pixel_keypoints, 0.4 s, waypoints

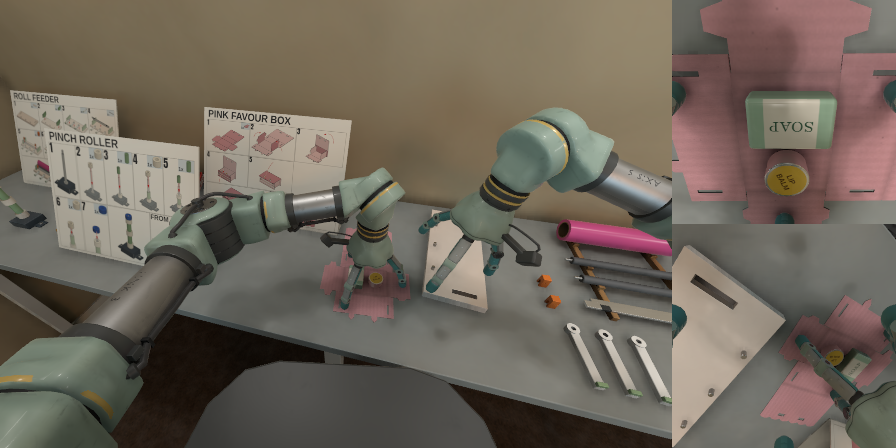R 215 67 499, -20 70 68, -97 -25 -4, 142, tips 0 -82 147, 71 41 147, -71 41 147. L 70 127 606, 0 74 67, -37 -62 69, 142, tips 0 83 146, 71 -41 146, -72 -41 146. Base. Head 3 42. Camera 515, 0 -74 -67

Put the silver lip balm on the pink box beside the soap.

R612560556621627546543599547i500500500m500500500 L527563416509572434542666419t500499500i500500501m501499501 B500500500
